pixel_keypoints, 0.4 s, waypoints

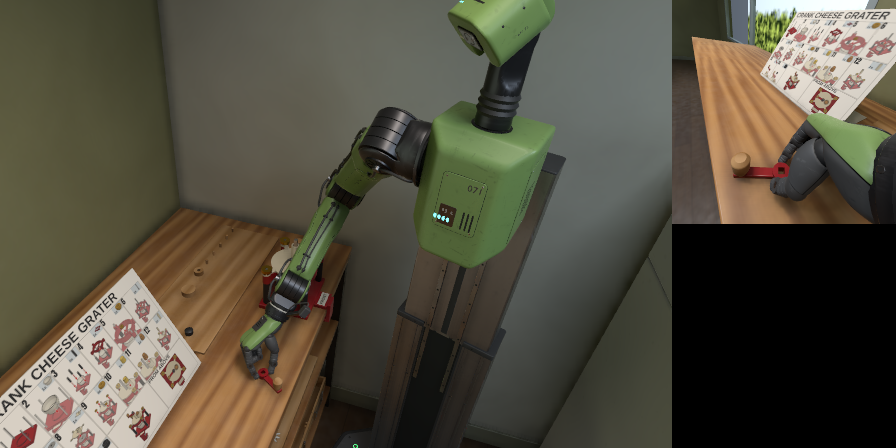R -184 363 1182, 6 97 23, -90 16 -41, 14, tips 15 23 124, 16 59 126, 7 45 63, -10 44 55. Base. Camera 1849, 9 -83 -56

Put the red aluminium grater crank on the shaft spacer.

R420652500434715503415723498t500489500i498517499m500498503r500498504 B500500500
